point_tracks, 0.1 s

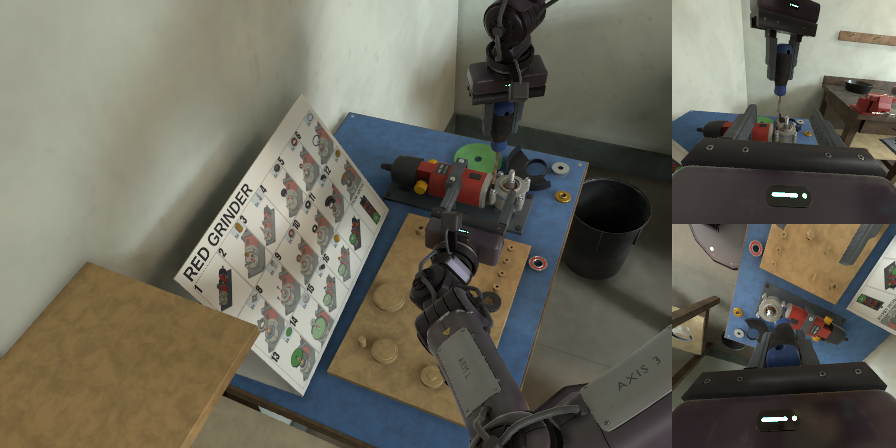R 273 -163 992, 12 61 78, -99 12 5, 33. L 235 -50 947, 43 -72 55, 90 26 -36, 75. Base. Camera 898, -12 -65 -75
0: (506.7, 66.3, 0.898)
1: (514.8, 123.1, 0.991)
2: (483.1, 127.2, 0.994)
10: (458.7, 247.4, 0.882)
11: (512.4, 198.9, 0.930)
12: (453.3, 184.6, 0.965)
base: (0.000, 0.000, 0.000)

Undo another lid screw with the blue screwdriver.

0: (505.6, 66.4, 0.898)
1: (506.0, 126.5, 0.987)
2: (493.8, 124.2, 0.995)
10: (458.9, 247.7, 0.881)
11: (512.6, 199.2, 0.930)
12: (453.5, 184.8, 0.964)
